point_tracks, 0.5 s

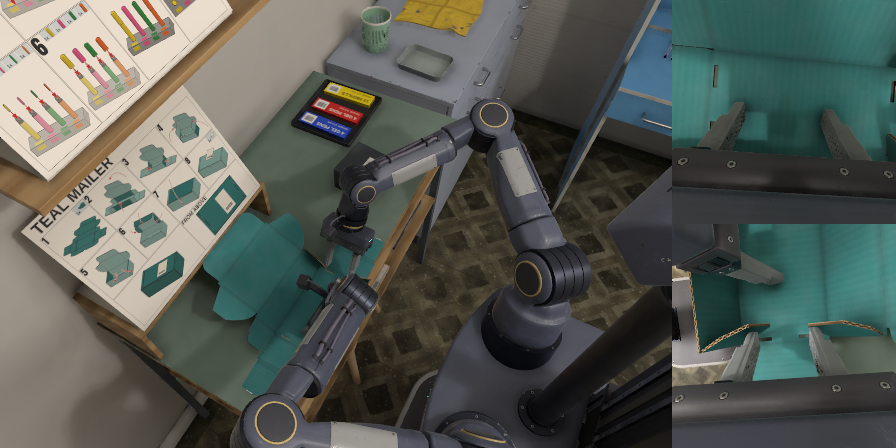R 9 98 1172, -17 81 57, -86 -41 32, 51. L -43 208 1141, -35 32 88, 51 -73 47, 80. Base. Camera 1928, -4 -56 -83
0: (348.5, 223.6, 1.104)
1: (352.3, 271.7, 1.161)
2: (326.0, 258.4, 1.184)
10: (334.8, 305.5, 1.035)
11: (327.5, 297.3, 1.164)
12: (304.5, 332.9, 1.118)
base: (0.000, 0.000, 0.000)

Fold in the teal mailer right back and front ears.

0: (337.5, 219.3, 1.052)
1: (358.1, 263.7, 1.126)
2: (316.1, 243.0, 1.162)
10: (334.0, 307.4, 1.045)
11: (327.0, 299.5, 1.174)
12: (304.5, 335.2, 1.127)
